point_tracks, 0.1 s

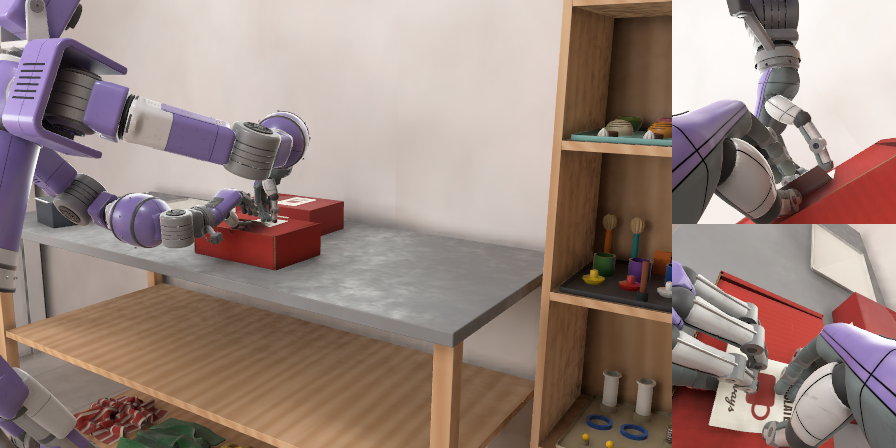R -161 -18 1653, 9 99 9, -56 -2 82, 29, tips 16 25 124, 21 67 125, 4 69 125, -12 70 121. L -202 -14 1618, 46 36 81, -29 92 -25, 14, tips 15 -33 123, 21 -62 125, 4 -62 125, -12 -63 122. Base. Camera 433, 1 -98 -21
0: (263.5, 166.0, 1.643)
1: (273.3, 215.8, 1.633)
2: (263.5, 215.6, 1.673)
3: (0.016, 0.025, 0.124)
4: (0.021, 0.067, 0.125)
5: (0.004, 0.069, 0.125)
6: (-0.012, 0.070, 0.121)
10: (219.2, 197.1, 1.521)
11: (247.2, 223.8, 1.614)
12: (251.8, 210.5, 1.623)
13: (0.015, -0.033, 0.123)
14: (0.021, -0.062, 0.125)
15: (0.004, -0.062, 0.125)
16: (-0.012, -0.063, 0.122)
base: (0.000, 0.000, 0.000)

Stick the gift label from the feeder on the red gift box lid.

0: (263.8, 170.2, 1.645)
1: (274.7, 219.8, 1.630)
2: (263.1, 219.8, 1.678)
3: (0.015, 0.025, 0.124)
4: (0.022, 0.082, 0.127)
5: (0.003, 0.073, 0.127)
6: (-0.013, 0.070, 0.121)
10: (217.4, 196.5, 1.516)
11: (244.8, 225.7, 1.607)
12: (251.0, 208.2, 1.618)
13: (0.014, -0.023, 0.125)
14: (0.021, -0.061, 0.125)
